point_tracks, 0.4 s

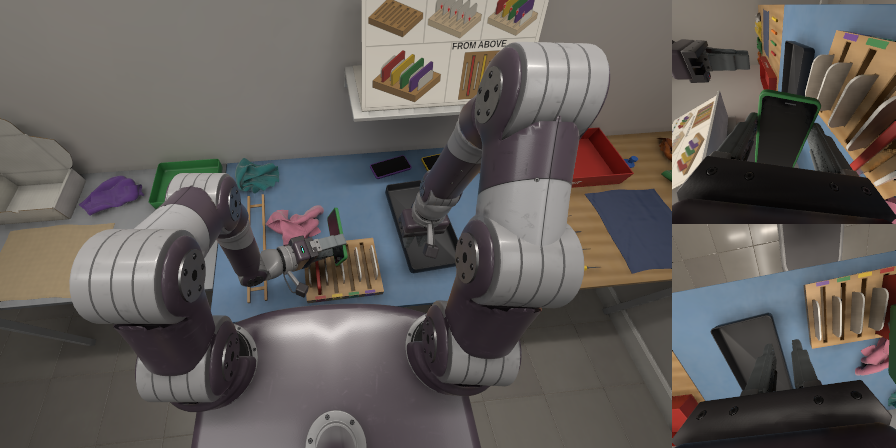R 195 42 750, 0 48 88, -99 10 -6, 24. L -3 58 785, 86 -21 47, -35 43 83, 70. Base. Head -3 60. Camera 1672, 0 -50 -87
0: (425.0, 215.4, 0.645)
1: (420.8, 238.5, 0.752)
2: (403.7, 240.3, 0.749)
10: (291.8, 256.7, 0.729)
11: (328.3, 251.0, 0.823)
12: (340.1, 238.4, 0.748)
base: (0.000, 0.000, 0.000)
head: (-0.051, 1.051)

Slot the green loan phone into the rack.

0: (398.7, 205.6, 0.619)
1: (398.3, 231.0, 0.726)
2: (380.4, 232.8, 0.723)
10: (288.7, 267.0, 0.738)
11: (332.3, 259.0, 0.802)
12: (335.3, 247.6, 0.735)
head: (-0.053, 1.048)
